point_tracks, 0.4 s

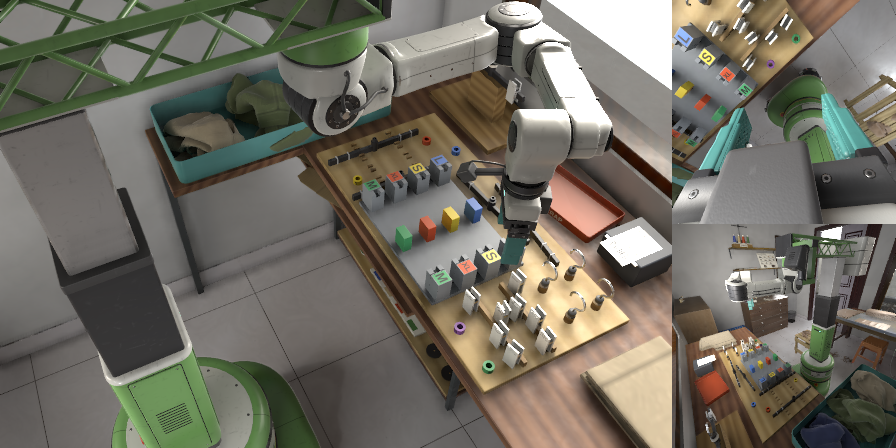R 291 23 1098, 2 66 75, -11 74 -66, 77. Base. Camera 1223, -2 -66 -75
0: (521.7, 186.3, 1.008)
1: (505.8, 215.4, 1.130)
2: (509.7, 259.1, 1.066)
base: (0.000, 0.000, 0.000)

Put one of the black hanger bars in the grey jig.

0: (529.0, 183.3, 1.101)
1: (517.9, 221.4, 1.205)
2: (513.8, 238.4, 1.178)
